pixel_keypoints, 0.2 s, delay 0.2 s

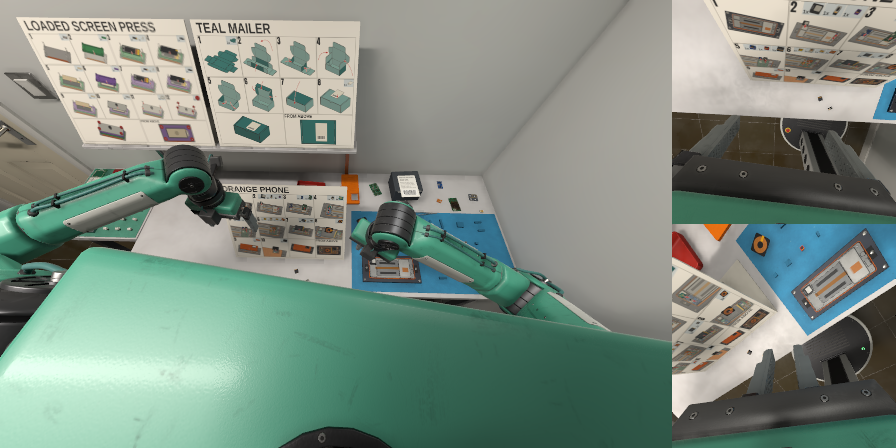R 80 70 616, -14 32 94, 85 53 -6, 25. L -277 1 603, 0 49 87, 99 13 -7, 110. Base. Head 9 61. Camera 828, 0 -49 -87

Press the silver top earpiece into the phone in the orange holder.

R541520498 L374461498420504499374495499 B523564591
